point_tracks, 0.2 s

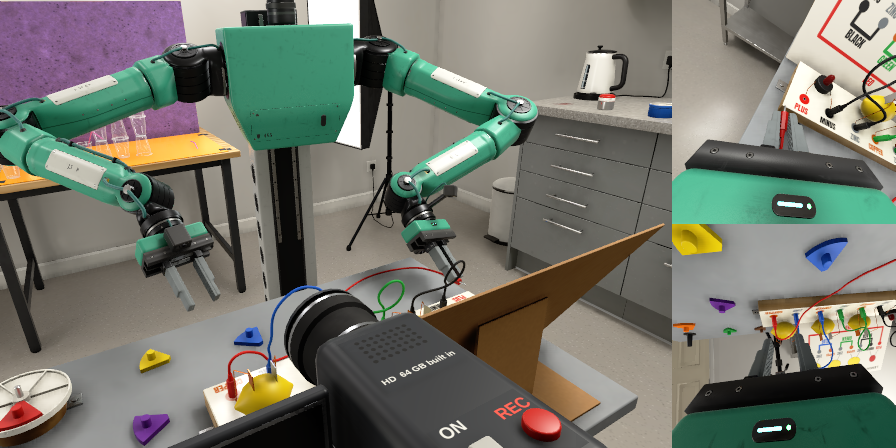R -213 115 731, 55 77 -32, 75 -28 60, 32. L 234 101 925, 43 81 -41, -73 4 -69, 11. Camera 507, -3 -92 -38
0: (167.6, 236.3, 0.770)
1: (184.5, 302.3, 0.716)
2: (215.2, 289.9, 0.747)
10: (422.0, 224.7, 0.973)
11: (447.7, 274.4, 0.914)
12: (456.4, 272.6, 0.936)

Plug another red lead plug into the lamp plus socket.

0: (167.4, 236.4, 0.770)
1: (184.3, 302.4, 0.715)
2: (215.1, 290.0, 0.747)
10: (424.0, 222.2, 0.959)
11: (452.1, 272.6, 0.905)
12: (454.7, 273.1, 0.923)
